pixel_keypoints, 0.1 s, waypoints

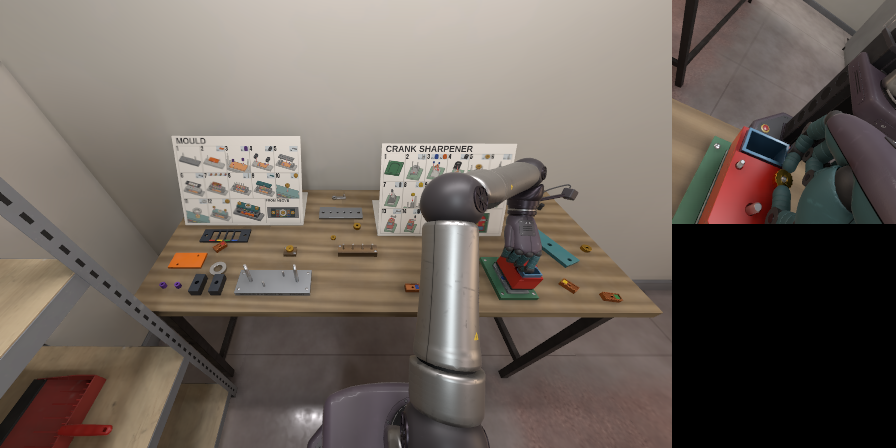R 481 106 671, 9 73 68, -15 69 -71, 6, tips 17 32 106, 18 61 108, 6 45 63, -10 42 56, -22 42 51. Base. Head 0 45. Camera 1417, 0 -71 -71

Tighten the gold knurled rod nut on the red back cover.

R697510498673550503682564494t500496500i500503500m500500500r501499501l500499501 B500499500
